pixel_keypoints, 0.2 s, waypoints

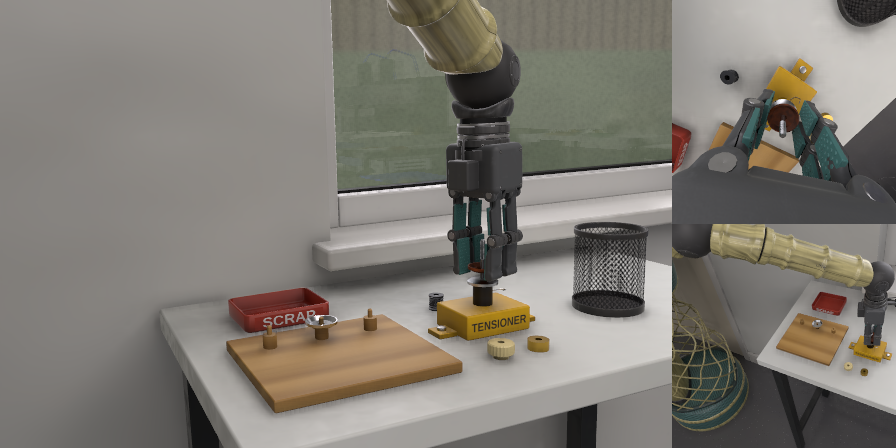R 188 46 848, 5 98 17, 63 10 -77, 36. Base. Camera 1222, -4 -98 -18

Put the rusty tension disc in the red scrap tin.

R645389495630527493663535497 B500500500
